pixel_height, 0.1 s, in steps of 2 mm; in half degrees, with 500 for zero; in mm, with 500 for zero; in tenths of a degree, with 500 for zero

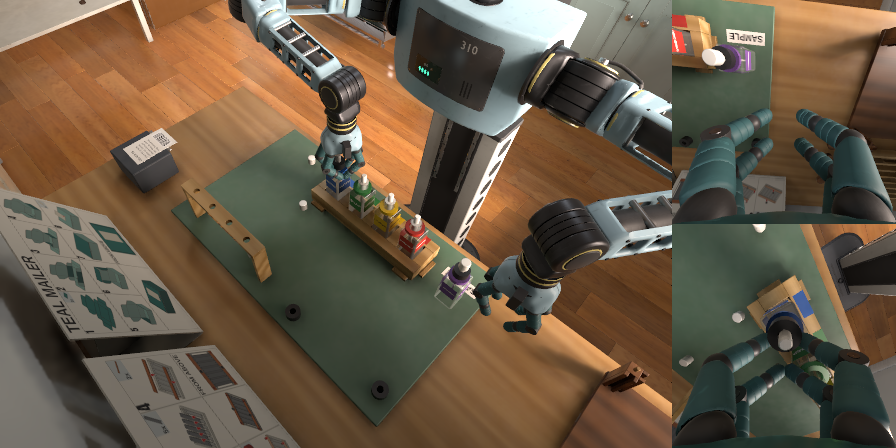R 14 715 638, 0 100 0, 97 0 25, 23, tips 18 -19 130, 19 21 131, -19 7 127, -19 -6 127. L 275 633 267, 0 100 0, 76 0 -65, 24, tips 18 20 131, 19 -20 131, -19 -20 131, -19 20 131. Base. Camera 1659, 0 83 56, 100 -1 0

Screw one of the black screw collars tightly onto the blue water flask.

R338169472500525500477t500512496i500481492m500495497r500504498 L503308513i500500500m500501500 B500500500
